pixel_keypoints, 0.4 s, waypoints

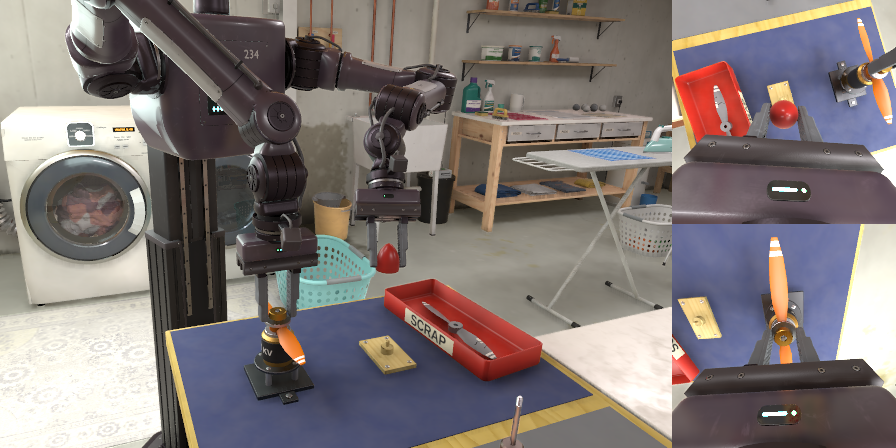R -89 130 816, -3 95 31, -92 10 -38, 34. L 89 62 917, 0 97 -22, -100 -1 -6, 38. Camera 1366, 3 -95 -31

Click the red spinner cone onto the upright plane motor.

R441515501448625493435628509 L549452500537552501564552500
